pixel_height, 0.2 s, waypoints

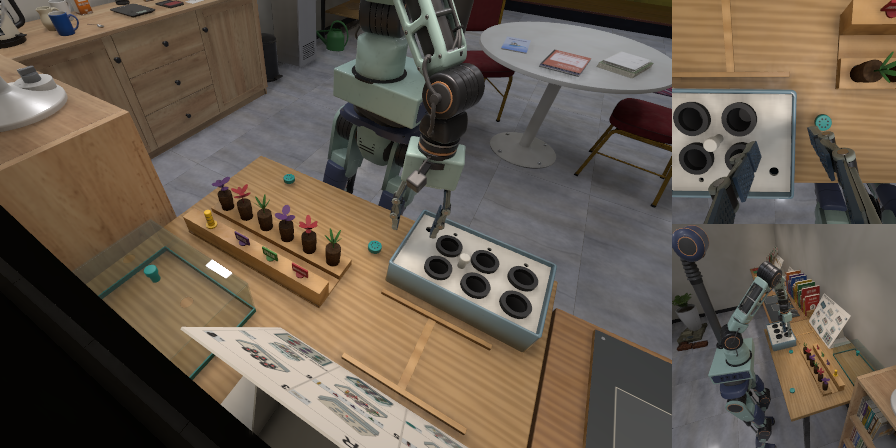R 179 498 476, 0 100 -1, -96 1 29, 67. Camera 644, 2 73 69, 100 -3 0

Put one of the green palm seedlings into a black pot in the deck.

R389223146500481501492
